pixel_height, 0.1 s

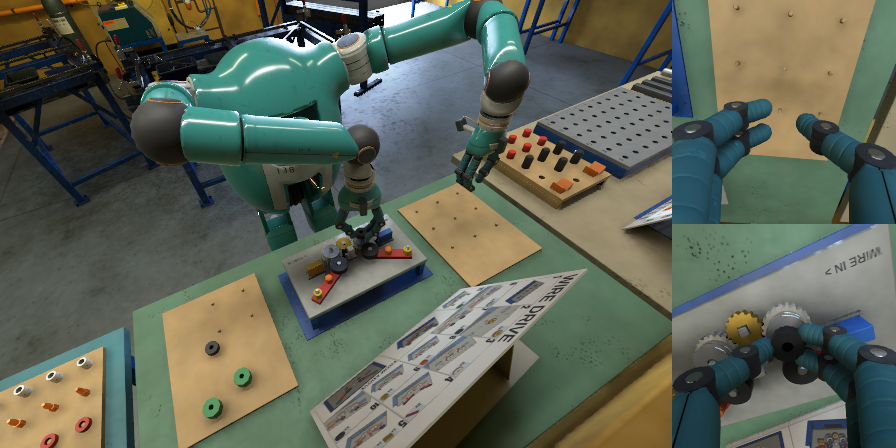R 16 542 465, -1 100 0, 99 1 13, 17, tips 0 -16 145, 12 19 146, -12 16 146. L 296 498 573, 1 100 0, 86 -1 50, 19, tips 0 19 145, 12 -18 147, -12 -18 147. Base. Camera 650, -5 74 67, 100 7 0

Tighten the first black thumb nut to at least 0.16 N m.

R359230108499558500485t500527486i500479491m500481491 L473180152500500500499t500499500i500501500m500500500 B500500500
